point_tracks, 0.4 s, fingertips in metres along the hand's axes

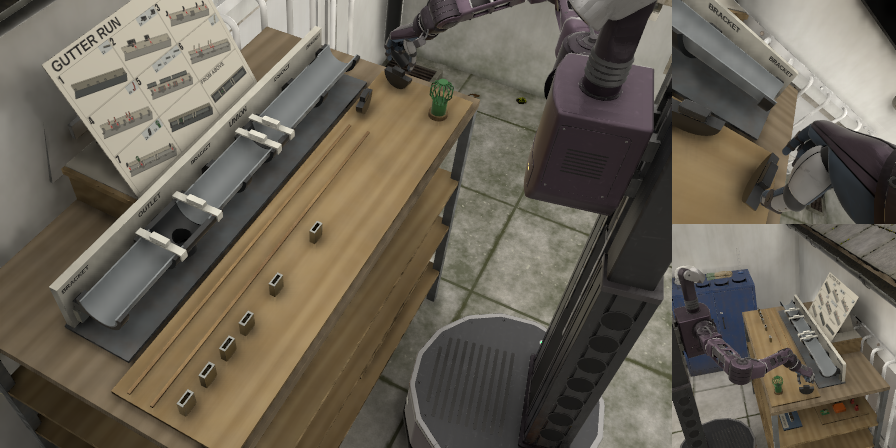R 155 -394 1715, -2 65 76, -75 -51 42, 33, tips 12 8 104, 12 71 105, 6 36 62, -8 34 55, -18 33 50. Base. Camera 1116, 2 -66 -75
0: (403.4, 17.4, 1.624)
1: (407.3, 65.1, 1.704)
2: (390.1, 56.2, 1.726)
3 thumb: (0.012, 0.008, 0.104)
4 index: (0.012, 0.071, 0.105)
5 middle: (0.006, 0.036, 0.062)
6 ring: (-0.008, 0.034, 0.055)
7 little: (-0.018, 0.033, 0.050)
base: (0.000, 0.000, 0.000)

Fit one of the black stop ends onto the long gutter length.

0: (401.4, 23.1, 1.636)
1: (405.9, 70.3, 1.715)
2: (388.8, 61.3, 1.738)
5 middle: (0.006, 0.036, 0.063)
6 ring: (-0.008, 0.034, 0.056)
